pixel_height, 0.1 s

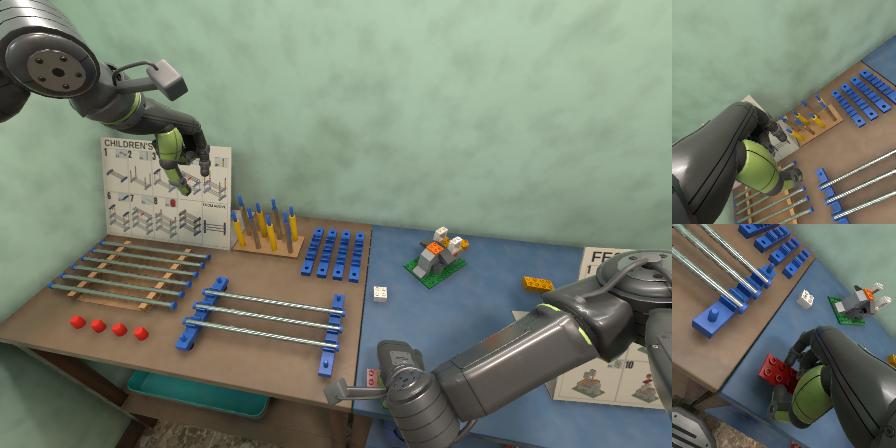R 92 566 204, -1 100 -1, 9 2 100, 15, tips 17 25 107, 17 67 108, 6 43 65, -10 41 58, -21 41 52. L -233 234 393, 0 100 0, -17 0 -99, 25, tips 15 -19 125, 15 -75 125, 6 -44 74, -10 -40 67, -21 -39 59. Base. Camera 597, 0 65 76, 100 0 0

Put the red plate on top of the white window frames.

R393356054500511499485t500510496i502488495m500501498r500500500l500501498 L194177363500500500501t500500500i501500500m500500500r500500500l500500500 B500500500
